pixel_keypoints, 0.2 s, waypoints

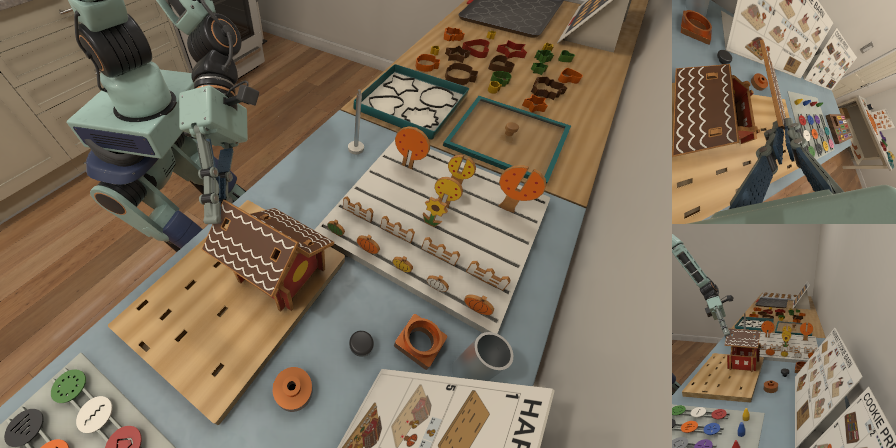R -189 -19 535, 4 100 -8, -35 -6 -93, 5. Base. Camera 609, 0 -61 -79

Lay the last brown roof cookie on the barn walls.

R382393542384500529376497539 B500500500
